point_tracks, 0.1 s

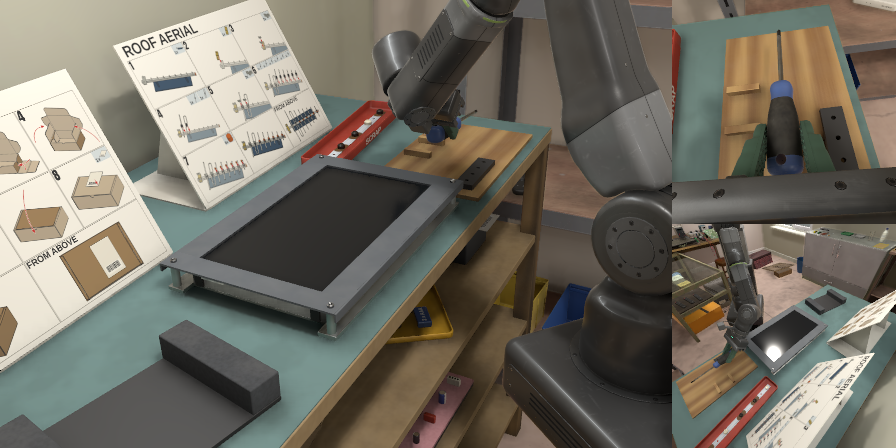R 183 -164 1300, 39 33 86, 85 22 -47, 32. Base. Camera 549, -4 -88 -47
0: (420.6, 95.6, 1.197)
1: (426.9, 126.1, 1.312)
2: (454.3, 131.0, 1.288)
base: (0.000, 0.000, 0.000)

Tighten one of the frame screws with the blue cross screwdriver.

0: (394.2, 65.4, 1.187)
1: (410.5, 109.0, 1.289)
2: (420.9, 111.8, 1.277)
